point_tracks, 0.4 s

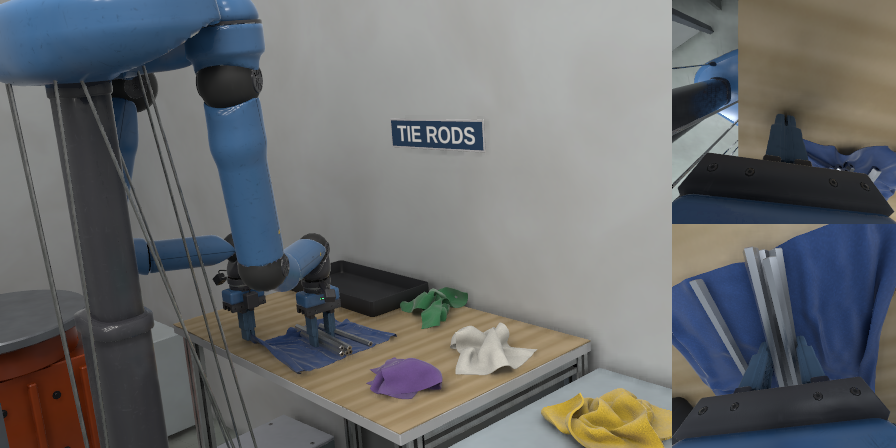R -33 275 1876, 9 97 21, -84 19 -50, 35. L -217 273 1937, 10 97 22, 80 -21 57, 2. Base. Camera 1544, -9 -97 -22
0: (316.2, 290.0, 1.851)
1: (330.9, 334.6, 1.890)
2: (311.3, 340.7, 1.862)
10: (241.5, 287.1, 1.911)
11: (251.3, 331.9, 1.943)
12: (243.6, 334.5, 1.931)
base: (0.000, 0.000, 0.000)

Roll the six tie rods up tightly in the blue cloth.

0: (318.9, 290.7, 1.840)
1: (332.6, 335.9, 1.879)
2: (314.8, 341.4, 1.853)
10: (241.5, 287.1, 1.910)
11: (251.5, 331.8, 1.943)
12: (243.2, 334.6, 1.930)
